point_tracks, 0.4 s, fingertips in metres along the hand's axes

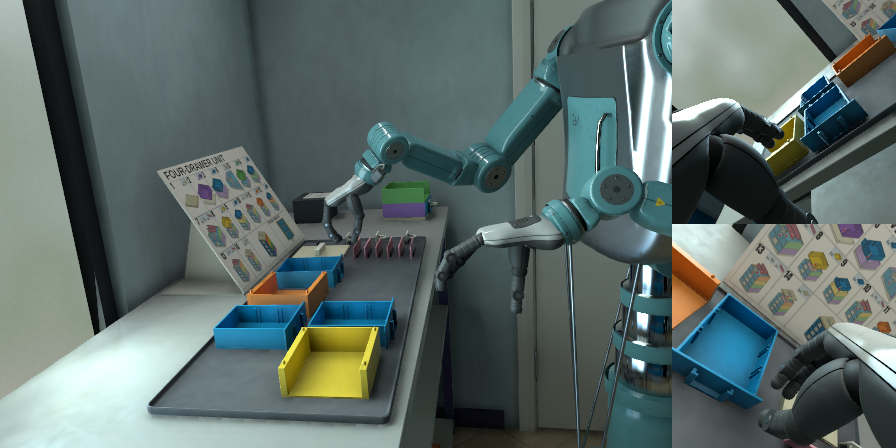R 20 28 1176, 9 97 24, -93 0 36, 23, tips 15 28 124, 21 66 125, 4 66 125. L 208 100 791, -33 91 23, 94 33 6, 96, tips 15 12 123, 21 -106 124, 4 -106 125. Base. Camera 1184, -9 -97 -23
0: (339.3, 181.1, 1.146)
1: (353.7, 236.1, 1.168)
2: (335.0, 235.9, 1.183)
3 thumb: (0.015, 0.028, 0.124)
4 index: (0.021, 0.066, 0.125)
5 middle: (0.004, 0.066, 0.125)
10: (512.3, 215.8, 0.764)
11: (515.6, 304.6, 0.795)
12: (441.3, 278.9, 0.788)
13 thumb: (0.015, 0.012, 0.123)
14 index: (0.021, -0.106, 0.124)
15 middle: (0.004, -0.106, 0.125)
base: (0.000, 0.000, 0.000)

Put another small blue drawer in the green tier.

0: (328.4, 189.7, 1.101)
1: (344.3, 246.3, 1.124)
2: (323.4, 247.1, 1.133)
10: (512.4, 215.7, 0.764)
11: (515.6, 304.6, 0.795)
12: (441.4, 278.8, 0.788)
